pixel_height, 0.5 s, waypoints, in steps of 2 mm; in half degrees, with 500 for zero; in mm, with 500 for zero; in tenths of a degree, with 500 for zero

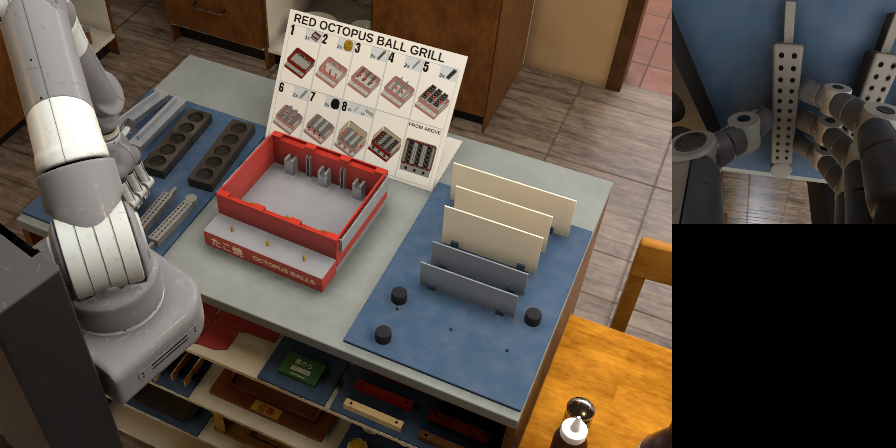R -469 1271 1303, -3 100 1, 93 3 -36, 18, tips 0 -22 174, 30 20 177, 0 20 178, -30 20 177. Base. Camera 2146, -1 72 70, 100 1 0

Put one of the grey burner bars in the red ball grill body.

R119192449500500500485t500522491i500489496m500488496r500488496 B500500500
